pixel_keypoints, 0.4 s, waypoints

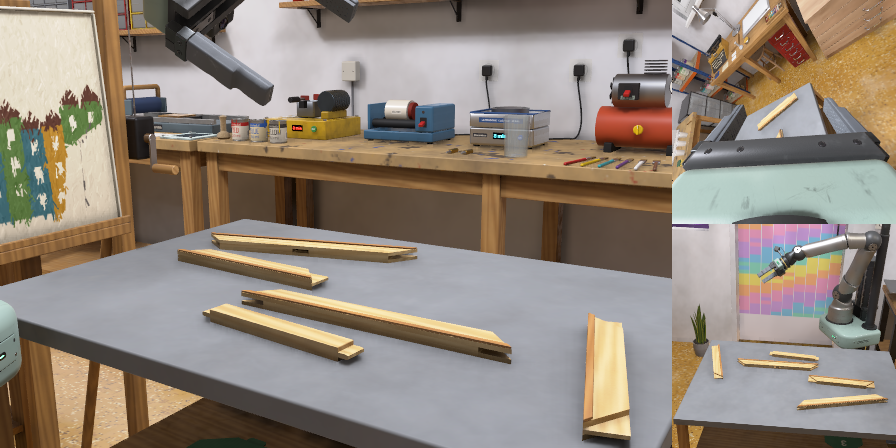R -28 -146 609, 81 58 -12, -55 67 -49, 110. Camera 340, -2 -98 -22

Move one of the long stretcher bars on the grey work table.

R391150568544149523473342646
